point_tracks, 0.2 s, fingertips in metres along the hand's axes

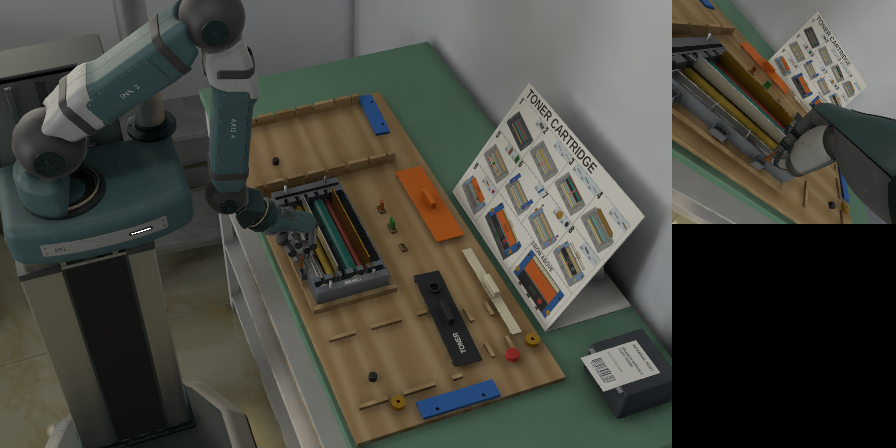R -68 60 1764, 10 74 66, 95 -27 15, 0, tips 15 39 124, 16 53 125, 6 45 63. Base. Camera 1386, 0 -71 -71
0: (291.7, 207.2, 1.684)
1: (295.1, 255.2, 1.762)
2: (305.0, 252.4, 1.765)
3 thumb: (0.015, 0.039, 0.124)
4 index: (0.016, 0.053, 0.125)
5 middle: (0.006, 0.045, 0.063)
base: (0.000, 0.000, 0.000)

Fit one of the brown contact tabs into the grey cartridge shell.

0: (292.5, 209.9, 1.688)
1: (296.4, 257.4, 1.767)
2: (306.3, 254.6, 1.770)
3 thumb: (0.017, 0.051, 0.120)
4 index: (0.019, 0.040, 0.120)
5 middle: (0.006, 0.045, 0.062)
